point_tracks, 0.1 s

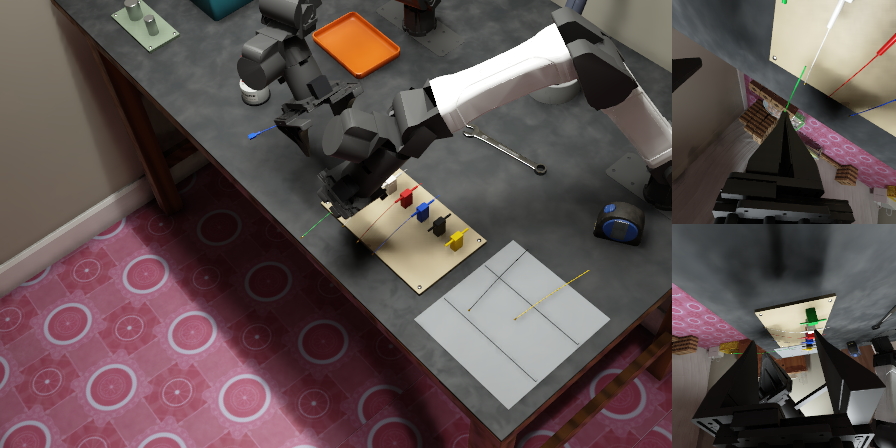R -21 -144 1399, 44 82 37, 77 -55 32, 75. L 10 -35 1334, -52 50 69, 63 77 -9, 1. Camera 1933, -9 -59 -81
0: (290.5, 74.7, 1.355)
1: (300.6, 152.4, 1.384)
2: (344.4, 123.4, 1.414)
10: (383.2, 160.3, 1.251)
11: (345.3, 206.5, 1.333)
12: (337.2, 196.6, 1.335)

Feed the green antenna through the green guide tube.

0: (290.5, 74.7, 1.355)
1: (300.7, 152.5, 1.383)
2: (344.4, 123.4, 1.413)
10: (365.5, 161.4, 1.275)
11: (329.2, 205.9, 1.358)
12: (321.5, 196.4, 1.359)
